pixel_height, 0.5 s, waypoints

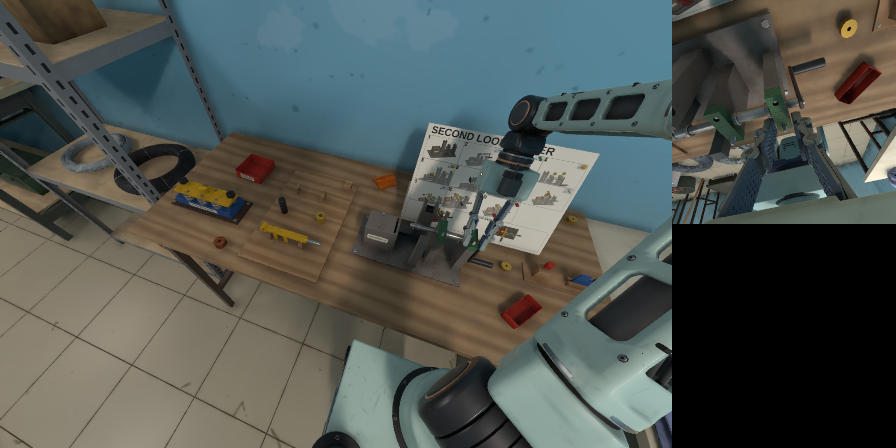R 343 503 331, -16 89 -44, 94 0 -35, 25. Base. Camera 641, 0 80 60, 100 0 0

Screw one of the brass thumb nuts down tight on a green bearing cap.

R478233152501498501505 B500500500
